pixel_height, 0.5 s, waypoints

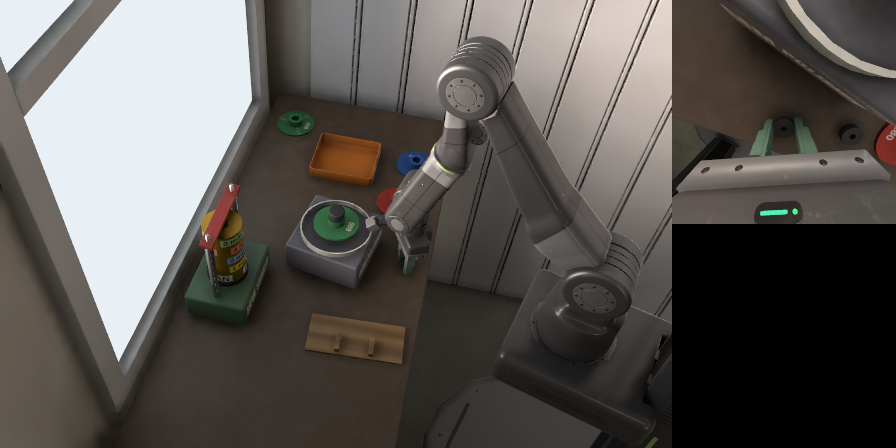R 198 1236 984, 0 100 0, -26 0 97, 29. Camera 1250, 2 75 66, 100 -3 0

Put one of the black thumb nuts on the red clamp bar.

R398228137500482500487
